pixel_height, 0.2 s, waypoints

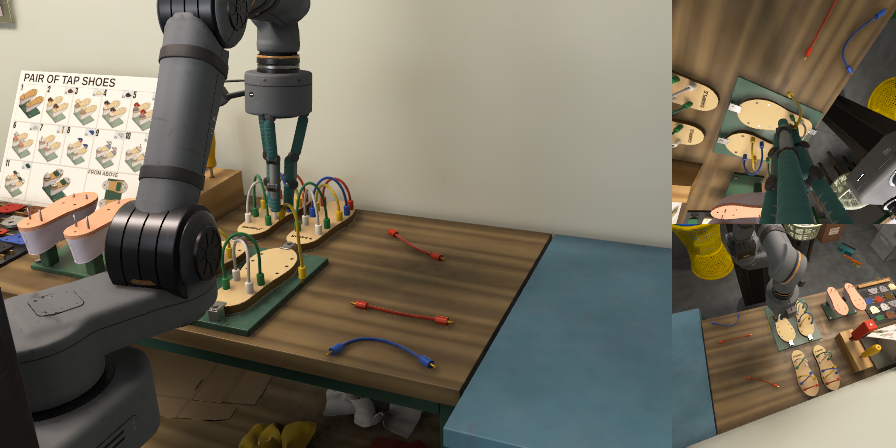R -114 449 1175, -7 99 -12, 68 -4 -73, 13. Base. Camera 598, -2 39 92, 100 6 0

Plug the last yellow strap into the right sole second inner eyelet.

R278200150500500500487 B500500500
